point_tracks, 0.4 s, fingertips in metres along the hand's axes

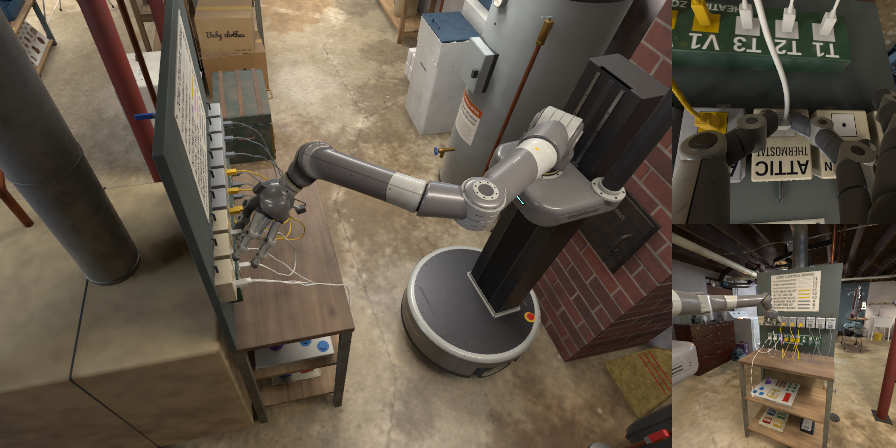R -247 16 1098, -71 61 35, 30 71 -64, 8, tips 0 -17 175, 30 95 176, 0 15 177, -30 95 176. Base. Camera 1919, 3 -63 -77
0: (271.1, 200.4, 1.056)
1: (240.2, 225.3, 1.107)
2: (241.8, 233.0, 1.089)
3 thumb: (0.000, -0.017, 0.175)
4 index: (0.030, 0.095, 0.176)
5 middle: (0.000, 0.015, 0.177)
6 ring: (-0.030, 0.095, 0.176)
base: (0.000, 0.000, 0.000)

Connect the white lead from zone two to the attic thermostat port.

0: (273.2, 200.6, 1.058)
1: (242.2, 226.4, 1.105)
2: (243.3, 231.9, 1.093)
3 thumb: (0.000, 0.003, 0.166)
5 middle: (0.000, -0.017, 0.161)
base: (0.001, 0.000, -0.001)
